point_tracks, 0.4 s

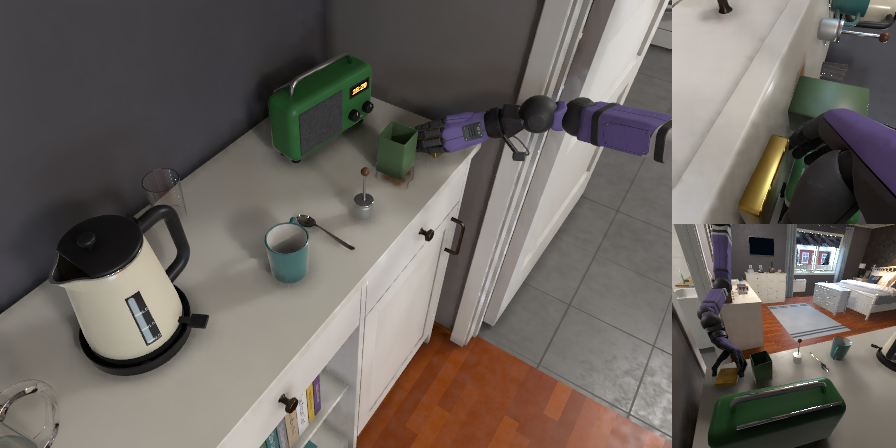R 228 -194 1256, -44 -14 89, -85 39 -36, 85, tips 15 -3 122, 21 97 121, 4 98 123, -12 98 120, -28 96 102. Base. Camera 800, 0 -69 -73
0: (468.7, 138.8, 1.150)
1: (452.2, 131.1, 1.275)
2: (416.1, 146.3, 1.237)
3: (0.015, -0.003, 0.122)
4: (0.021, 0.097, 0.121)
5: (0.004, 0.098, 0.123)
6: (-0.012, 0.098, 0.120)
7: (-0.028, 0.096, 0.102)
base: (0.000, 0.000, 0.000)

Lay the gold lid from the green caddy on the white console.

0: (480.9, 127.4, 1.102)
1: (463.8, 120.0, 1.228)
2: (424.0, 136.5, 1.188)
3: (0.015, -0.007, 0.122)
4: (0.021, 0.101, 0.120)
5: (0.004, 0.101, 0.123)
6: (-0.012, 0.102, 0.120)
7: (-0.028, 0.100, 0.100)
